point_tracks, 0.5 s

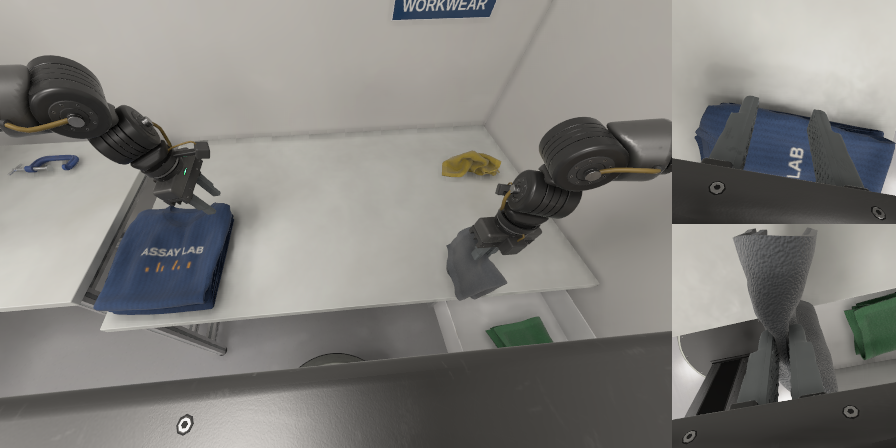R 343 71 580, -1 58 82, 100 -7 5, 10. L -298 -55 588, 26 44 86, 0 89 -46, 41. Base. Head -5 55. Camera 1452, 0 -57 -82
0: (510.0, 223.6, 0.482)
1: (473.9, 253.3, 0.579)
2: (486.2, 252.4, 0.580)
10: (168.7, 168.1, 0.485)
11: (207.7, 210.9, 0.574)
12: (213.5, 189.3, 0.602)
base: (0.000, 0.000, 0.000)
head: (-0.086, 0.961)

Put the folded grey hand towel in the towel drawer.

0: (559.7, 254.7, 0.451)
1: (514.2, 280.6, 0.548)
2: (525.1, 279.6, 0.549)
10: (168.4, 168.1, 0.485)
11: (207.5, 210.8, 0.574)
12: (213.3, 189.3, 0.602)
head: (-0.084, 0.960)
